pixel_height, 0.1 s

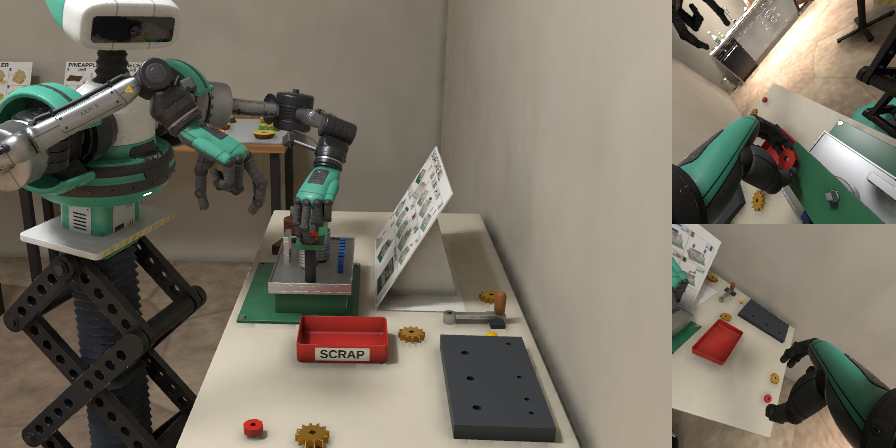R -169 353 1127, 0 100 1, 99 0 -15, 67, tips 15 6 124, 24 88 125, 6 87 125, -10 40 66, -22 39 59. L -52 510 1417, 0 100 1, 39 -1 92, 23, tips 15 -24 124, 24 -62 125, 6 -62 125, -10 -42 56, -22 -41 51. Base. Camera 692, 0 33 95, 100 0 0

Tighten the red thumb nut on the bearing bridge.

R228202339500500500501t500499500i500501500m500500500r500500499l500500500 L308234181499558501485t502482496i498509497m500508497r500500500l500500500
